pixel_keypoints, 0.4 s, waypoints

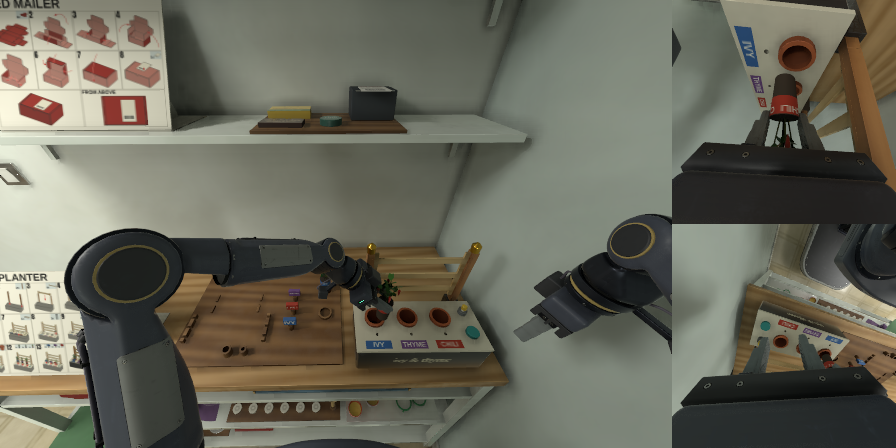R 355 187 404, -7 71 70, -90 26 -35, 41. L 129 199 585, 69 58 44, -1 -60 80, 40. Base. Camera 720, 0 -81 -59

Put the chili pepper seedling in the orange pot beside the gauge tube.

R751604501 L583581541604600528611625540 B500500500
